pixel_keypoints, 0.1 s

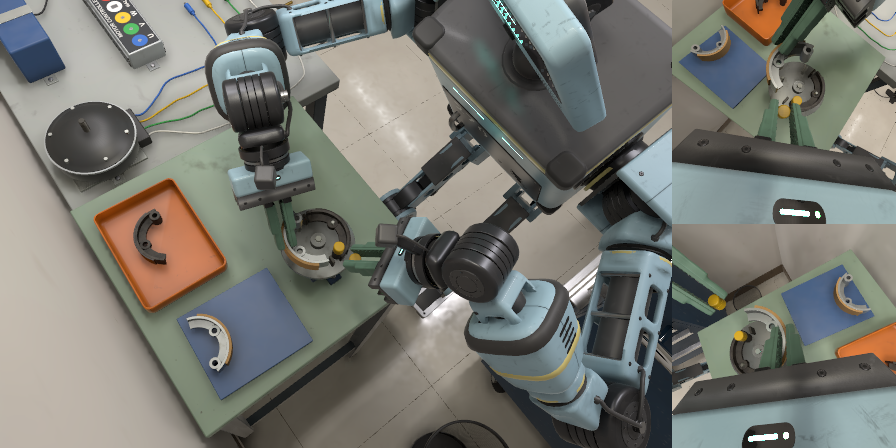R -76 22 747, 15 88 45, -93 28 -24, 8. L 30 51 732, -66 3 75, 44 -80 41, 17. Base. Camera 830, 10 -41 -90

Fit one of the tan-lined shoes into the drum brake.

R435407513459513511447519514 L583553500523542495516558505
